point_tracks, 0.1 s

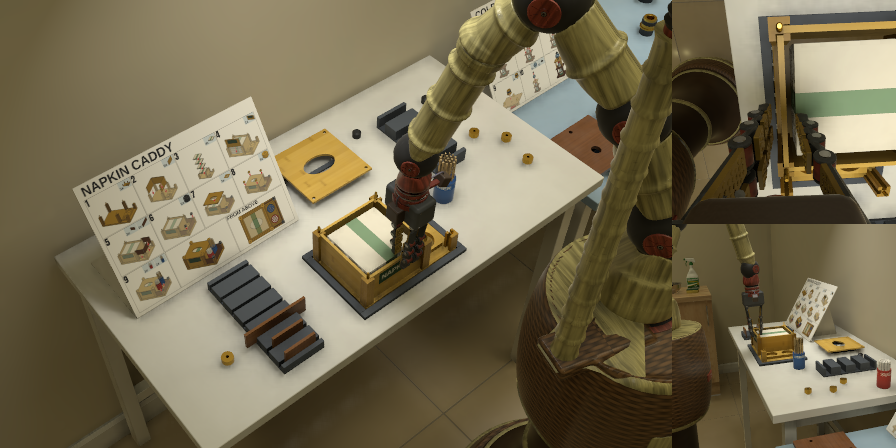R 136 55 1740, -2 64 77, -63 -60 49, 26. Base. Camera 1447, 0 -66 -75
0: (407.7, 211.4, 1.648)
1: (410.2, 257.2, 1.729)
2: (394.9, 243.1, 1.751)
base: (0.000, 0.000, 0.000)

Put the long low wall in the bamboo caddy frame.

0: (407.3, 210.6, 1.645)
1: (409.7, 256.5, 1.726)
2: (394.4, 242.4, 1.748)
